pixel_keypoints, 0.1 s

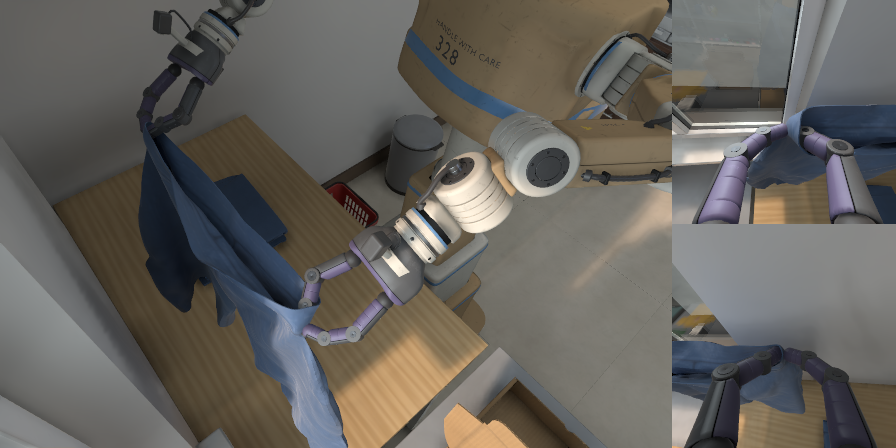R -265 -137 669, -58 82 0, -69 -49 52, 0, tips 0 -9 143, 0 7 143. L -30 118 535, -75 65 11, -58 -74 35, 0, tips 0 11 145, 0 -2 142. Base. Camera 1157, 4 -60 -80

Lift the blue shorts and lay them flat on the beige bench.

R358258496310362493303354493t500525485i500464474 L547547469459644462469666460t500469480i500535472 B500500500
